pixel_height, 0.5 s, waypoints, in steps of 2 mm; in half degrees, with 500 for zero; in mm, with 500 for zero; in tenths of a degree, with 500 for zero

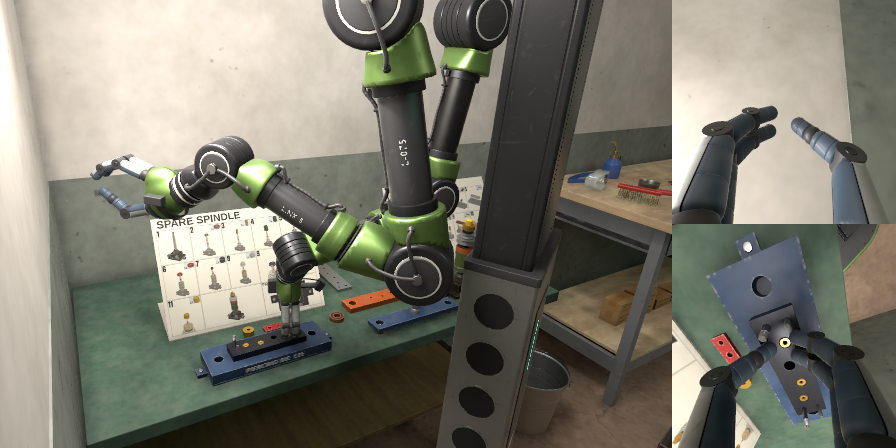R -87 648 956, 0 100 -2, 25 -2 -97, 14, tips 0 -16 145, 12 14 146, -12 14 146. L -386 253 788, -97 -5 24, -4 100 1, 15, tips 0 16 145, 12 -15 146, -12 -16 146. Base. Camera 1489, 2 37 93, 100 -4 0

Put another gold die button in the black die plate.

R287326422500500500510t500493501i500505500m500503500 L105182618500500500501t500500500i500500500m500500500 B500500500
